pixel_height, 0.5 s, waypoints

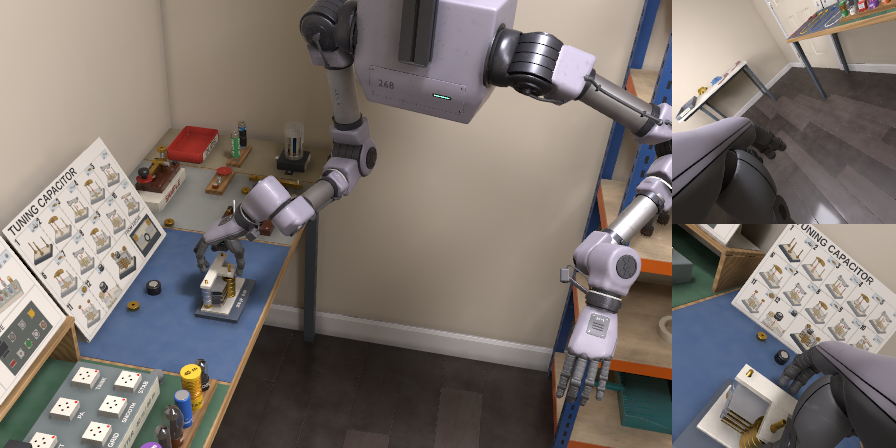R -217 1063 1396, -1 100 -2, -98 0 19, 65, tips 15 7 124, 24 87 125, 5 87 125, -11 40 64, -27 37 57. L 487 1031 1057, 0 100 0, 43 0 90, 96, tips 15 12 123, 26 -105 124, 5 -106 125, -16 -106 122, -40 -102 103. Base. Camera 1158, 2 56 83, 100 -4 0

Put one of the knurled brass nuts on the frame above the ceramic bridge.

R220261112500495500498t500502500i500498500m500498500r500499502l500500502 B500500500
